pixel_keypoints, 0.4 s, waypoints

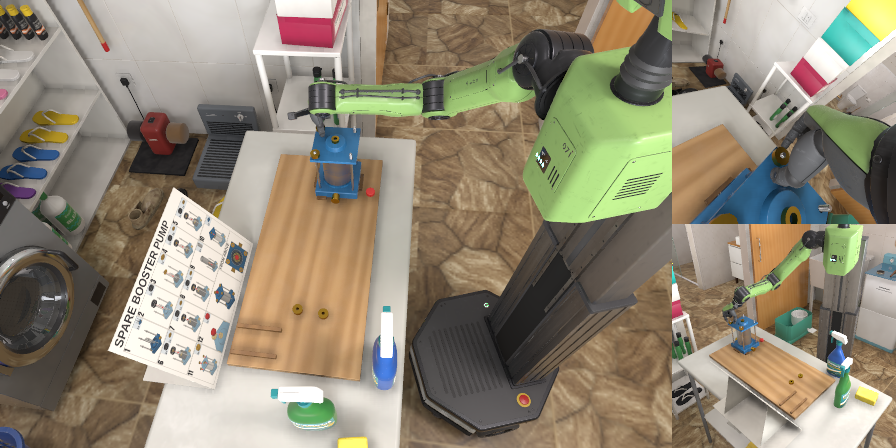R -45 -280 1326, 11 53 84, -18 -82 54, 20, tips 15 22 124, 15 72 125, 6 43 74, -10 40 66. Base. Camera 1169, -7 -54 -84

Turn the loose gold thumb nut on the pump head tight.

R474308500487361499481344502t500500500i500500500m500500500r500500499 B500500501
